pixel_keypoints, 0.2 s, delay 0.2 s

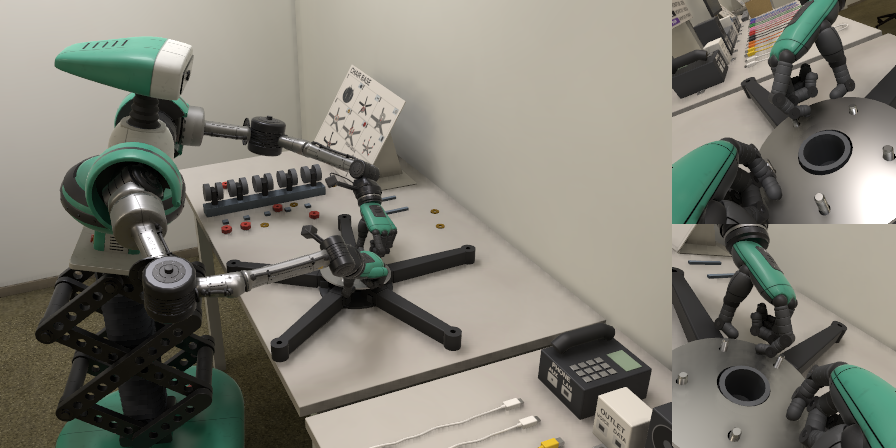R 52 139 1693, -8 69 72, 71 -47 52, 20, tips 15 23 107, 18 72 107, 6 44 75, -10 40 67, -19 34 62. L 74 87 1813, -17 96 21, -49 -27 83, 18, tips 16 -24 107, 17 -70 107, 6 -44 74, -10 -40 66, -19 -33 62. Base. Camera 954, -3 -89 -46

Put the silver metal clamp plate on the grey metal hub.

R524527481512588481522578480t502501500i499497501m500501500r500500500l501500500 L537455496525524496531530499t501499499i500500500m500500500r500500500l501500500 B500500500
